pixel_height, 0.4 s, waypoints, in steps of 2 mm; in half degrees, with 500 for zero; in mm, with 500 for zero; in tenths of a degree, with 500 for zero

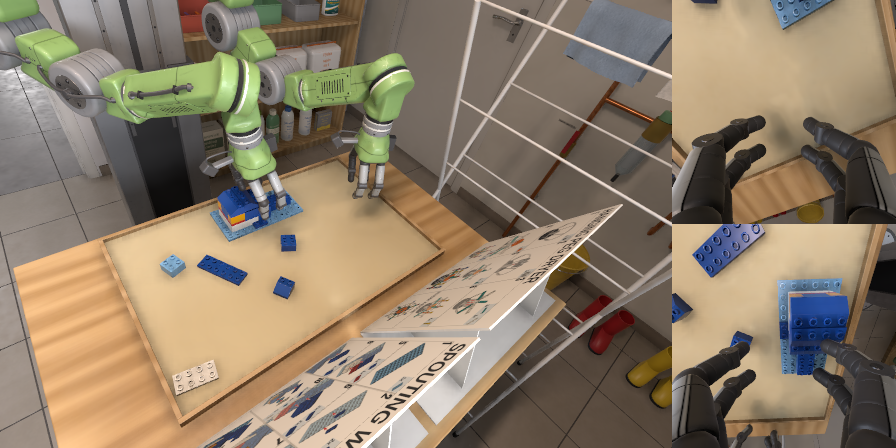R -83 506 549, 14 98 13, -61 -1 79, 79, tips 18 -46 146, 18 49 147, -18 42 147, -18 -42 146. L 137 521 639, 0 100 -1, -17 1 99, 41, tips 18 29 147, 18 -29 147, -18 -29 147, -18 29 147. Base. Camera 1448, 11 71 69, 99 -15 0

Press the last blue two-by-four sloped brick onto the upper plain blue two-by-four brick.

R260206455499500499482t500501500i500494499m500501500r500499500 L360183464500500500501t500500501i500500500m500500500r500500500 B500500500
